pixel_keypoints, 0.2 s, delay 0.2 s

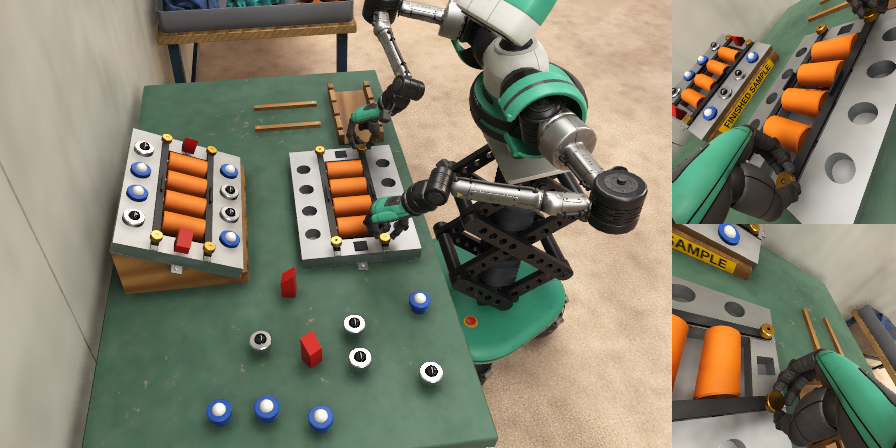R 72 -212 1664, -1 72 70, -91 -30 30, 13, tips 10 34 123, 25 66 125, 6 57 122, -10 42 56, -22 42 51. L 116 23 1421, -1 72 70, 90 30 -30, 13, tips 20 -34 123, 24 -59 123, 6 -67 125, -10 -42 56, -22 -42 51. Base. Camera 1061, 0 -72 -70

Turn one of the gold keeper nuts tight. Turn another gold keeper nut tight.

R527325499532384498518378499t500495500i500505500m500506500r500500500l501499501 L553456499557519498541511499t500503500i500498500m500497499r500499500l500500500 B500500500
